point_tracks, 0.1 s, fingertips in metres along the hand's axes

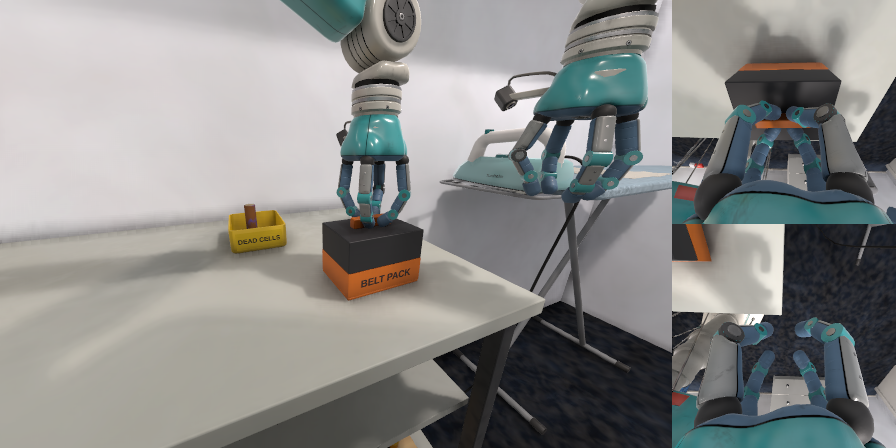R 262 -42 279, -1 95 32, 94 12 -33, 37, tips 0 -25 123, 25 0 123, 0 25 123, -25 0 123. L 49 -9 326, 0 96 27, 36 -25 90, 14, tips 0 13 121, 14 0 122, 0 -14 122, -14 0 122. Base. Head 5 18. Camera 183, 0 -95 -31
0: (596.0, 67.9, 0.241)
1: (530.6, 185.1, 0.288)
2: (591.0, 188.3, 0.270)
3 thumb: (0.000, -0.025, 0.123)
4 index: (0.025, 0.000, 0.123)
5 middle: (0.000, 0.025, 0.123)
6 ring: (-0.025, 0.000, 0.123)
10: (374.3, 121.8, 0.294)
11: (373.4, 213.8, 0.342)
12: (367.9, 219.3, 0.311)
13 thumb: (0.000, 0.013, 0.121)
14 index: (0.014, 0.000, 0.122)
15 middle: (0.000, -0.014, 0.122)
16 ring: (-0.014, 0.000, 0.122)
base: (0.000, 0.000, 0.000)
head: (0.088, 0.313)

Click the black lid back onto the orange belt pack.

0: (596.2, 68.1, 0.241)
1: (530.6, 185.4, 0.288)
2: (591.1, 188.6, 0.269)
6 ring: (-0.024, 0.000, 0.123)
10: (374.5, 120.4, 0.294)
11: (372.6, 213.7, 0.335)
12: (369.3, 217.0, 0.317)
13 thumb: (0.000, -0.007, 0.107)
14 index: (-0.017, 0.000, 0.099)
15 middle: (0.000, 0.016, 0.099)
16 ring: (0.017, 0.000, 0.098)
